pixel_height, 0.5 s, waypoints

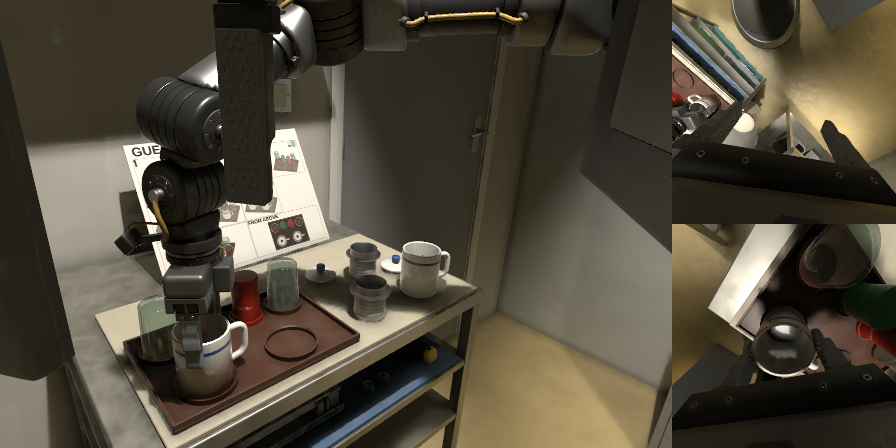R -169 352 480, 0 100 0, -7 0 100, 73. L -54 54 138, 0 100 0, -24 0 -97, 110. Base. Camera 442, 1 36 93, 100 -2 0

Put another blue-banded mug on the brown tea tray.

R202338089500500500512 L173220388 B500500500
